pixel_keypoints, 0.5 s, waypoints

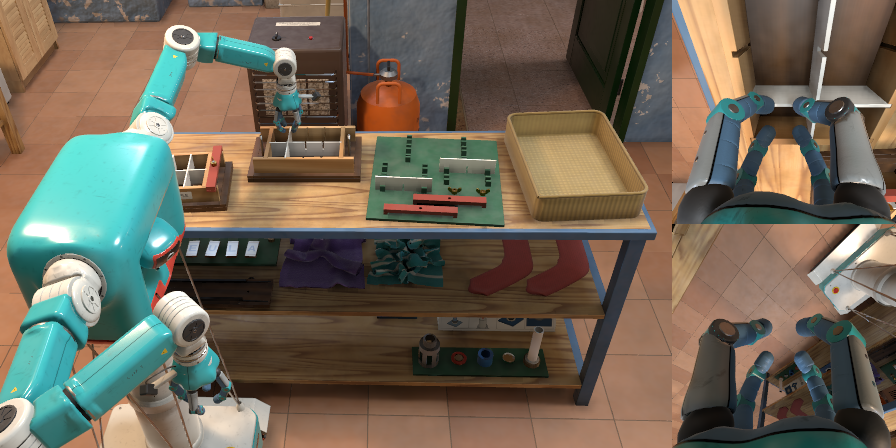R -239 312 1224, 4 76 65, 5 -65 75, 34, tips 0 -24 123, 24 0 123, 0 24 123, -24 0 123. L -144 -299 2081, 1 74 67, 67 49 -56, 28, tips 0 21 123, 21 0 124, 0 -21 123, -21 0 123. Base. Camera 1240, -4 -76 -65

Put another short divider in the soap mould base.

R356694500364778498370736502t500500500i500500500m500500500r499500500 L471301464479356468466352461t500500500i500500500m500500500r500500500 B500500500
